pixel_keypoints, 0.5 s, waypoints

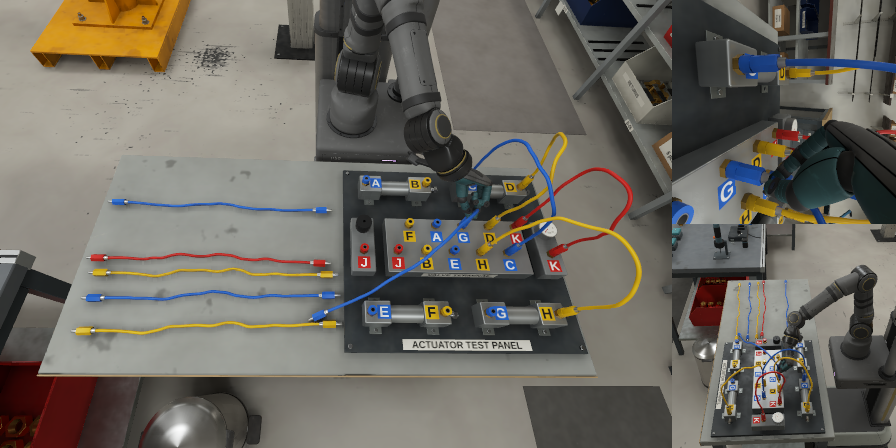R 283 -20 648, 14 90 42, 96 -23 17, 0, tips 14 35 104, 14 45 106, 6 38 53. Base. Camera 1482, 5 -44 -89

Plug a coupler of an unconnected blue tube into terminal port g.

R637397498627485496642480500t499487500i499512500m500499507 B500500500
